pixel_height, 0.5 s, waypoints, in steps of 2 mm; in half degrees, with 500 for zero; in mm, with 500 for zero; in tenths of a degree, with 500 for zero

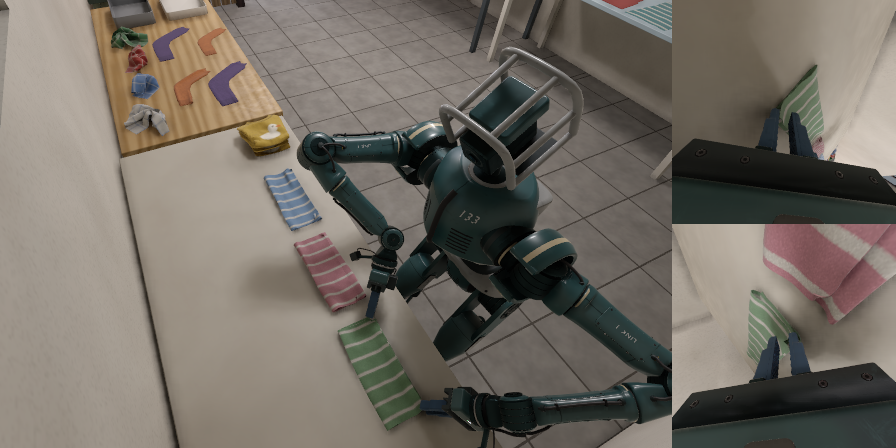R 105 987 511, -24 69 -68, 23 72 65, 15. L 227 990 267, -68 70 23, -66 -72 22, 15. Base. Camera 1879, 1 77 64, 100 -1 0

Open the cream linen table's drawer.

R370305449500501500500 L434409448499501498500 B500500500
